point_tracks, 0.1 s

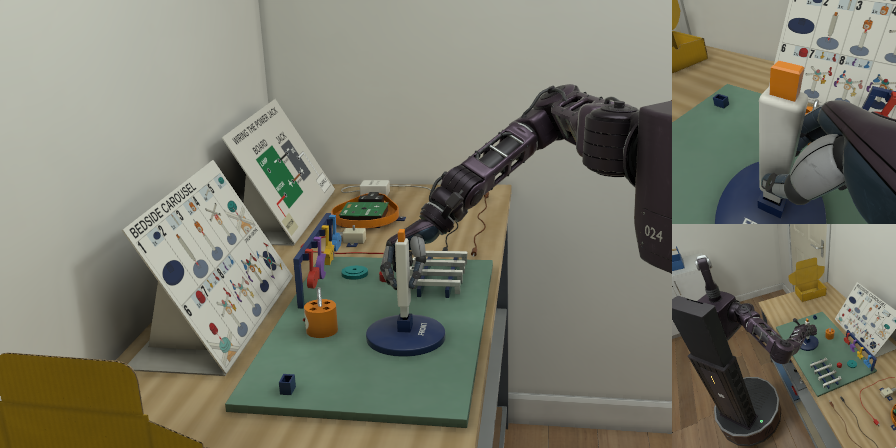R 115 101 1508, -7 97 -24, -98 -2 21, 15, tips 13 24 105, 20 52 105, 6 51 106, -9 36 47, -18 35 43. Base. Camera 730, -7 -94 -34
0: (404.9, 214.4, 1.538)
1: (411.7, 281.5, 1.505)
2: (391.6, 280.9, 1.512)
3: (0.013, 0.024, 0.105)
4: (0.020, 0.052, 0.105)
5: (0.006, 0.051, 0.106)
6: (-0.009, 0.036, 0.047)
7: (-0.018, 0.035, 0.043)
base: (0.000, 0.000, 0.000)

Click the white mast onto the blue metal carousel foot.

0: (405.2, 215.0, 1.538)
1: (407.5, 282.0, 1.506)
2: (395.8, 281.6, 1.510)
3: (0.014, 0.040, 0.100)
4: (0.019, 0.045, 0.103)
5: (0.005, 0.043, 0.102)
